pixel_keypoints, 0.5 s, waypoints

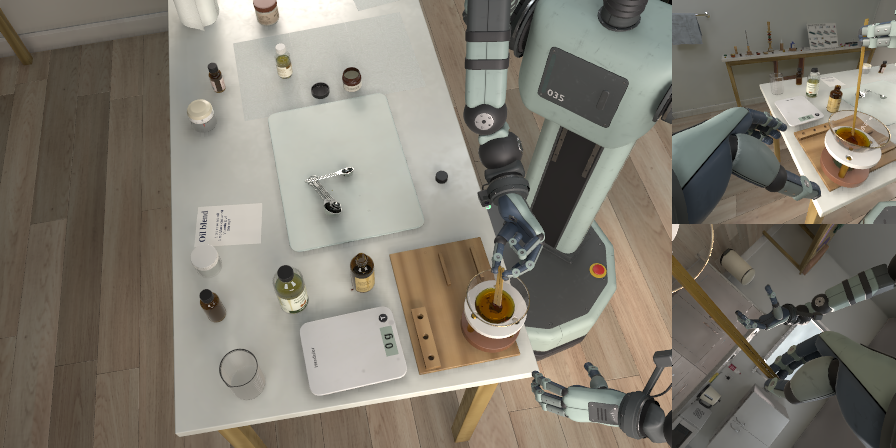R 260 71 979, -53 82 -23, 83 45 -33, 5, tips 13 29 105, 20 46 106, 6 46 106, -8 36 47. L 359 236 995, -9 -26 96, 98 -19 4, 72, tips 13 3 105, 18 -82 105, 3 -82 106, -10 -82 102. Base. Camera 1196, -7 -51 -86

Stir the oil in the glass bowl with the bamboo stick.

R702492511661579511673589512t501515495i499493497m499493496r500500500 L762784500755712500696731500t500501499i500500500m500500500r500500500 B500500500
